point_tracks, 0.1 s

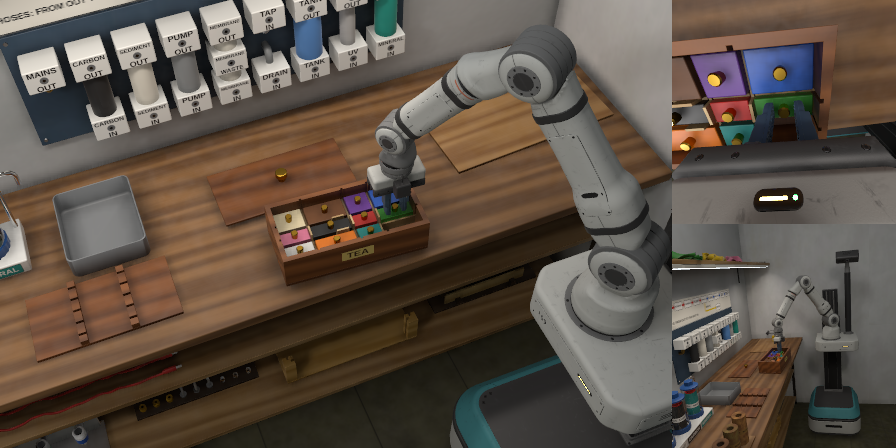R 126 -38 1798, 3 62 78, 95 -25 17, 25. Base. Camera 1463, -3 -62 -78
0: (395.5, 167.1, 1.705)
1: (384.2, 207.8, 1.795)
2: (403.9, 202.6, 1.802)
base: (0.000, 0.000, 0.000)

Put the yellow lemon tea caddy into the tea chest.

0: (395.6, 161.5, 1.692)
1: (384.2, 202.8, 1.782)
2: (404.1, 197.5, 1.789)
